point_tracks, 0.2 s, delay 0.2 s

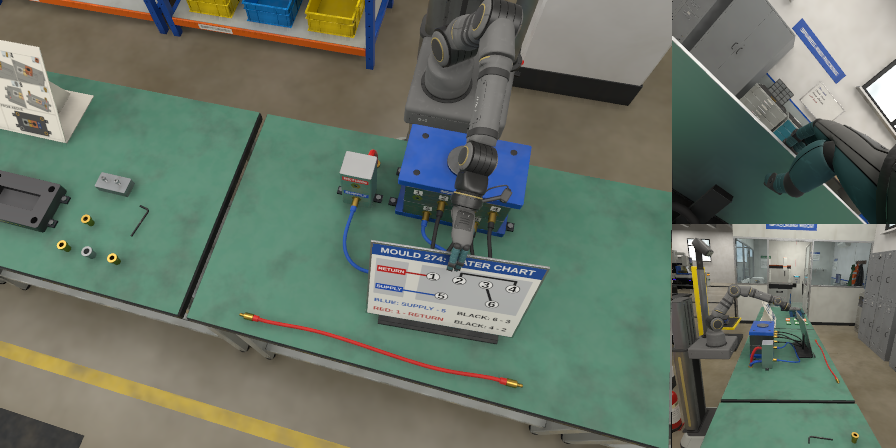R 256 77 1050, -7 74 67, -30 62 -72, 26, tips 12 20 104, 18 58 105, 4 58 105. Base. Camera 1268, -7 -40 -91
0: (469.1, 217.2, 0.970)
1: (456.2, 252.2, 1.066)
2: (453.5, 266.7, 1.034)
3: (0.012, 0.020, 0.104)
4: (0.018, 0.058, 0.105)
5: (0.004, 0.058, 0.105)
base: (0.000, 0.000, 0.000)

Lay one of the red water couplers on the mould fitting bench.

0: (472.9, 204.5, 0.942)
1: (459.7, 239.3, 1.044)
2: (456.2, 258.5, 1.000)
3: (0.012, 0.013, 0.104)
4: (0.018, 0.066, 0.105)
5: (0.004, 0.065, 0.105)
